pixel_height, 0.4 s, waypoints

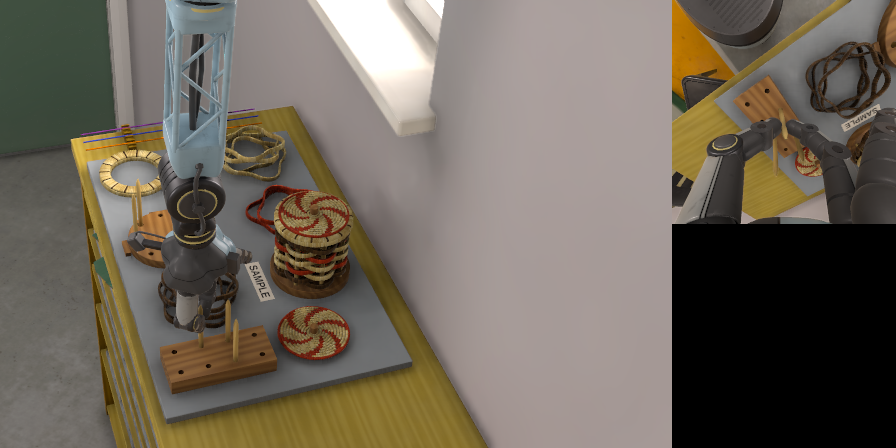R -127 1199 1172, 2 100 9, 27 -10 96, 3, tips 0 -15 176, 30 120 161, 0 11 178, -30 124 158. Base. Camera 1315, 4 65 76, 100 -7 0

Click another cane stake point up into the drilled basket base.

R199308125500500500497t500521489i500490507m500468482r500487510 B500500500
